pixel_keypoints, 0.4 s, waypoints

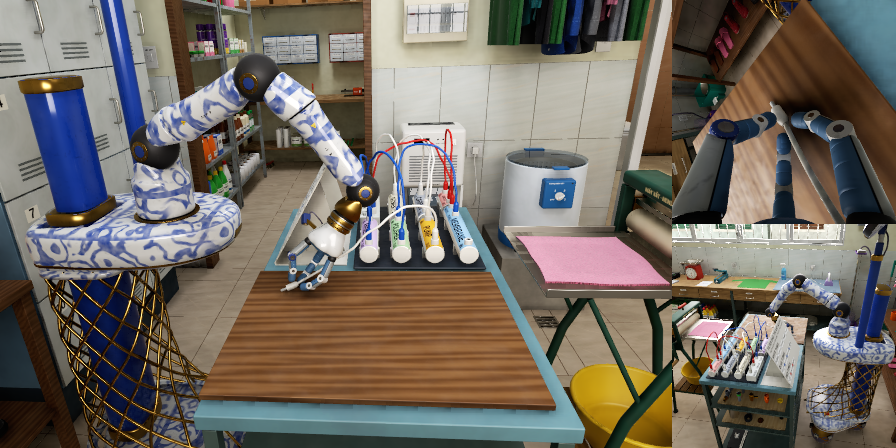R -83 129 1057, -57 81 15, 78 47 40, 21, tips 0 -19 147, 16 9 147, -16 9 146. Base. Camera 1345, -4 -93 -37

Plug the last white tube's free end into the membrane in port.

R493522502458580505469588500t500507500i494496500m505497500 B500500500
